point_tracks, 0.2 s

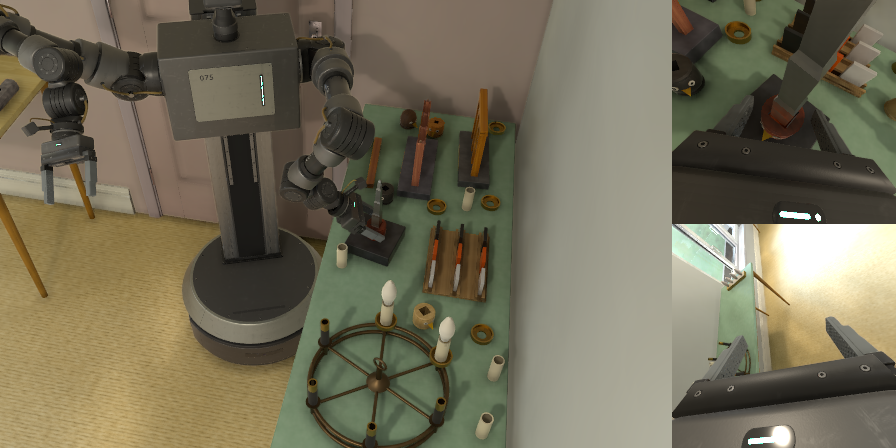R -573 -63 1475, 9 99 -13, -90 14 40, 110. L 114 4 1895, 76 39 52, 9 73 -68, 81. Base. Camera 1467, 1 -68 -73
0: (66.4, 139.4, 1.490)
1: (91.7, 189.0, 1.449)
2: (46.6, 198.2, 1.501)
10: (343.7, 206.8, 1.832)
11: (378.6, 238.1, 1.861)
12: (374.0, 211.3, 1.929)
base: (0.000, 0.000, 0.000)

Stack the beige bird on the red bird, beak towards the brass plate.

0: (66.2, 139.2, 1.491)
1: (91.5, 188.7, 1.449)
2: (46.4, 198.0, 1.502)
10: (343.5, 206.4, 1.832)
11: (378.4, 237.7, 1.860)
12: (373.8, 211.0, 1.929)
